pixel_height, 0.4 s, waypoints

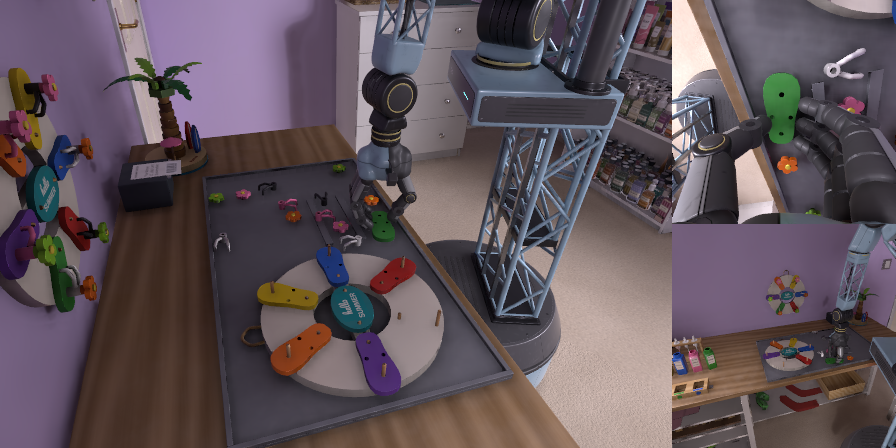R 103 541 822, 0 100 0, -100 0 -2, 32, tips 0 -29 175, 30 27 178, 0 27 178, -30 26 178. Camera 579, 0 57 82, 100 -1 0

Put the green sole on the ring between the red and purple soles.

R379213037500500500495t500504500i500498500m500496500r500498500
